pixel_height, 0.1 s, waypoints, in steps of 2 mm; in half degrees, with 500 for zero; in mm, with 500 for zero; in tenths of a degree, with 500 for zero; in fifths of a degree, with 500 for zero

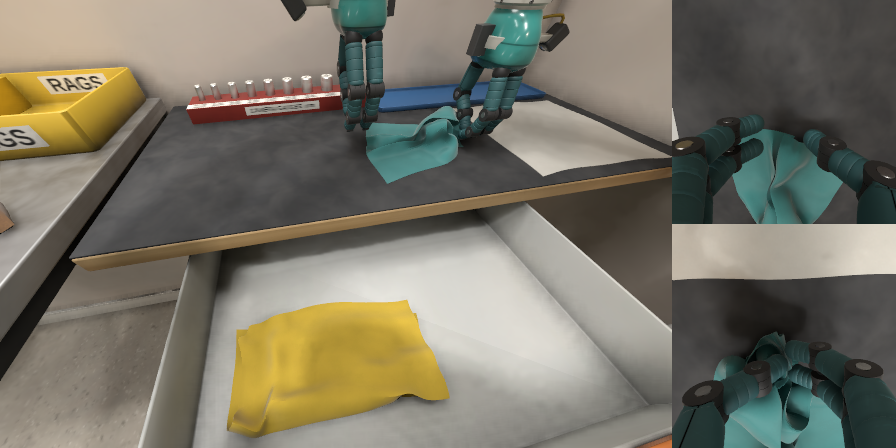R 221 173 374, 1 100 0, 20 0 -98, 0, tips 0 -5 141, 12 9 145, -12 11 145. L 25 133 339, 2 100 -2, -22 2 98, 33, tips 0 25 145, 12 -24 147, -12 -25 147. Base. Head -12 48. Camera 1040, 0 74 67, 100 0 0

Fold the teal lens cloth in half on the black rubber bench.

R466127434499500500500t500521487i500479489m500479489 L352111453500500500501t500500501i500501500m500499501 B499500500 E503504
